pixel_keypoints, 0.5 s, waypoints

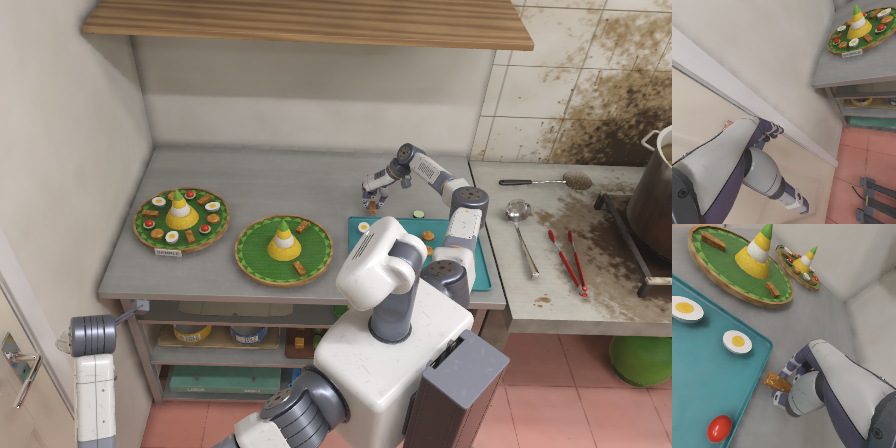R 120 -62 1878, -4 73 68, -100 -6 0, 7, tips 15 30 124, 16 61 125, 7 44 69, -9 40 61, -21 39 55. L -493 275 1174, -4 73 68, 72 50 -49, 96, tips 15 12 123, 21 -106 124, 4 -106 125, -13 -107 122, -28 -104 102. Base. Camera 1268, 4 -73 -68

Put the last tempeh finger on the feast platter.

R507411486508456485503454487t501506498i500495498m500500498r499501499l500501499 L247644500 B500500500
